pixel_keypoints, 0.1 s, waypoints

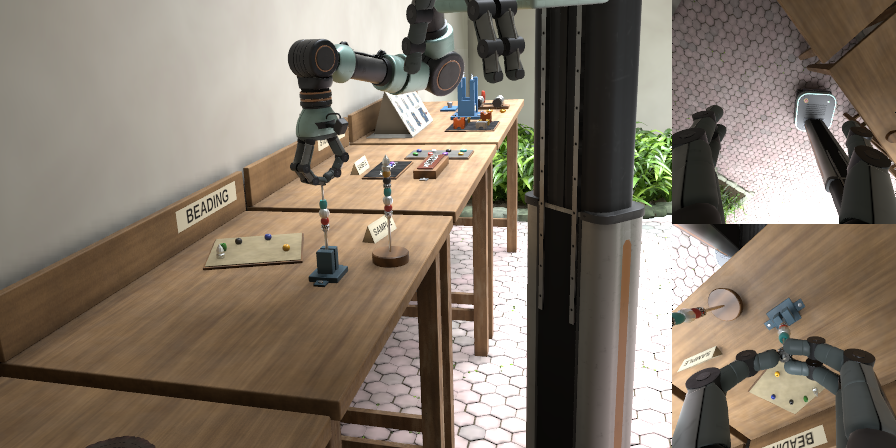R -26 -76 1380, 7 96 28, -76 23 -61, 4, tips 0 -14 129, 12 8 131, -12 7 131. L 112 -155 689, 7 96 28, -44 -22 87, 126, tips 0 75 145, 12 -74 147, -12 -74 147. Base. Camera 501, -7 -96 -28

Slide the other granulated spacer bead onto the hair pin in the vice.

R482357503490447502482451504t500502499i500498499m500498499 L613100499
